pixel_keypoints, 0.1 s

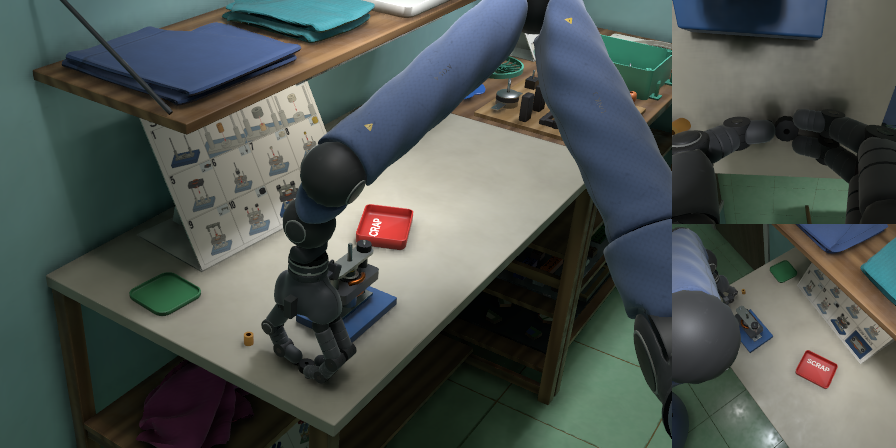R -48 225 1394, -4 87 50, 82 31 -49, 17, tips 0 -21 158, 15 18 159, -15 20 160. Base. Camera 904, 3 -86 -50

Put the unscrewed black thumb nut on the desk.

R470617500459702501479718499t500498500i500503500m500502500 B500500500
